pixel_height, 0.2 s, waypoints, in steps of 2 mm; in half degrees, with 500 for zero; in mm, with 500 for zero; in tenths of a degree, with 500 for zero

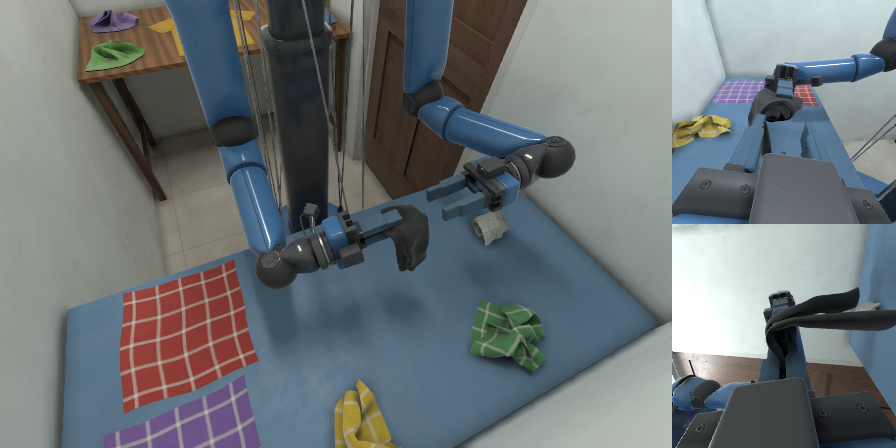R 115 464 361, 93 -19 33, 23 97 -8, 10. L 202 448 394, -92 21 -33, -30 17 94, 46. Base. Camera 1444, 2 79 61, 100 -2 0

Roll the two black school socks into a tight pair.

R393221488492501496495 L440202496516496505504 B500500500
